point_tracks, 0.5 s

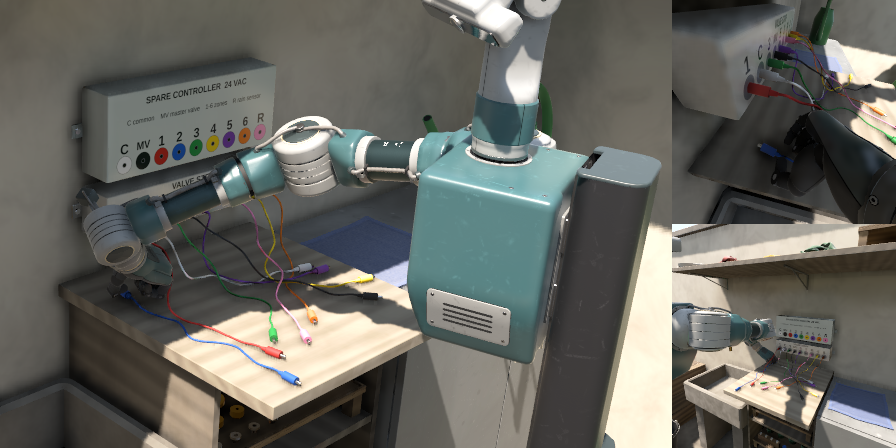R -345 113 1864, -39 66 64, 73 -20 65, 11, tips 18 29 106, 18 66 108, 6 43 74, -10 40 66, -21 39 60. Base. Camera 864, 9 -92 -38
0: (150.3, 244.1, 1.787)
1: (122.4, 292.6, 1.854)
2: (138.0, 288.1, 1.874)
3: (0.018, 0.029, 0.106)
4: (0.018, 0.066, 0.108)
5: (0.006, 0.043, 0.074)
6: (-0.010, 0.040, 0.066)
7: (-0.021, 0.039, 0.060)
base: (0.000, 0.000, 0.000)

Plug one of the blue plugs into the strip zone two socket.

0: (150.4, 244.6, 1.793)
1: (122.2, 292.6, 1.860)
2: (137.7, 288.0, 1.881)
3: (0.017, 0.028, 0.106)
4: (0.017, 0.065, 0.108)
5: (0.006, 0.044, 0.074)
